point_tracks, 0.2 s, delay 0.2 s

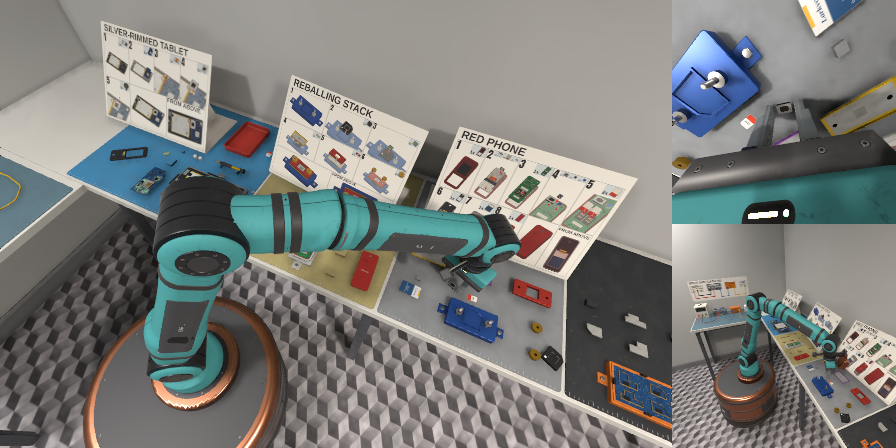R 310 156 846, -6 57 82, -66 -64 39, 29. Camera 780, 6 -57 -82
0: (471.4, 261.1, 0.747)
1: (460.5, 289.1, 0.836)
2: (445.5, 275.9, 0.856)

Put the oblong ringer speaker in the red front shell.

0: (471.5, 260.9, 0.747)
1: (458.4, 287.0, 0.838)
2: (447.7, 277.6, 0.852)
